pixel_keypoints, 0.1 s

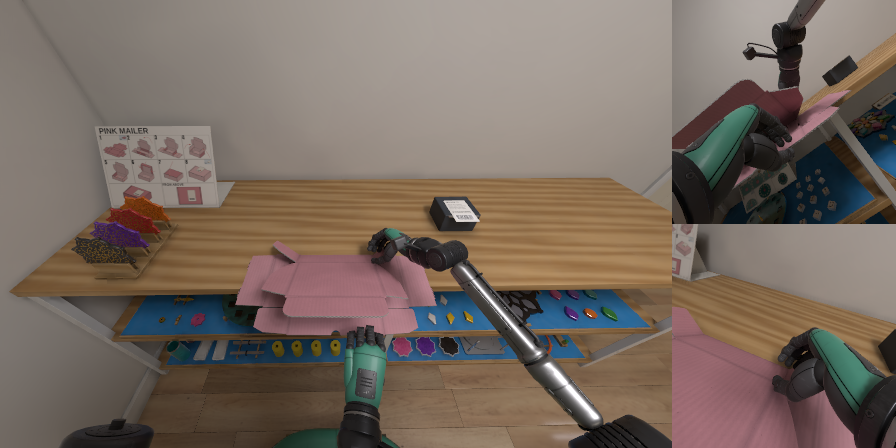R 108 87 641, -50 56 66, -7 -79 61, 24, tips 15 29 123, 21 67 125, 4 68 125, -12 68 122, -27 71 109. L 81 266 501, 12 4 99, -14 99 -2, 9, tips 15 -35 125, 21 -59 125, 4 -59 126, -12 -59 122, -28 -61 109. Base. Head 0 37. Camera 547, 0 -75 -67

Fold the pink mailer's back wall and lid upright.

R563519521538564514534541522t497496502i500498500m500498500r500495500l500499500 L538725505534682504536667504t500500500m500501499r500500500l500500500 B500500500 E500500
